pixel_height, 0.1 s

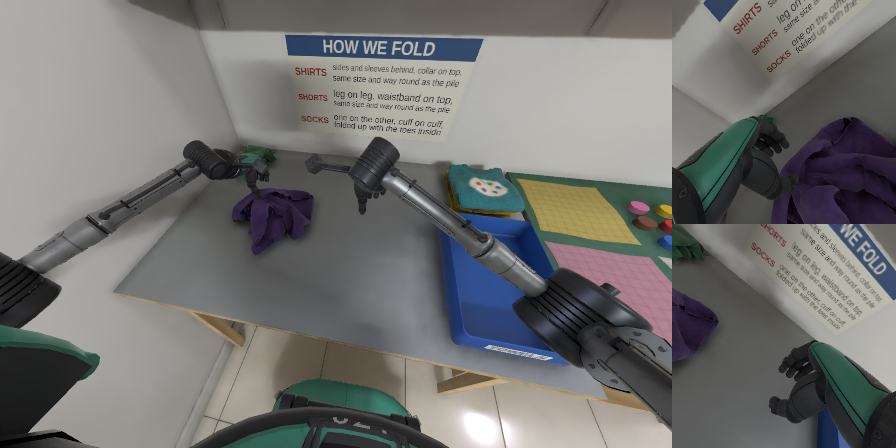R 63 387 406, 2 100 6, 20 -6 98, 38, tips 15 20 124, 21 73 125, 4 73 125, -13 74 122, -28 76 109. L -230 428 526, 3 98 17, -15 18 -97, 40, tips 15 -19 124, 21 -74 125, 4 -74 126, -13 -75 122, -27 -77 109. Base. Head 9 43. Camera 527, -1 76 65, 100 2 0

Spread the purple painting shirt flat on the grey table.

R352198137500487500499t500500500i500500500m500500500r500500500l500500500 L255176131500510500501t500500500i500500500m500500500r500500501 B500500500 E499500
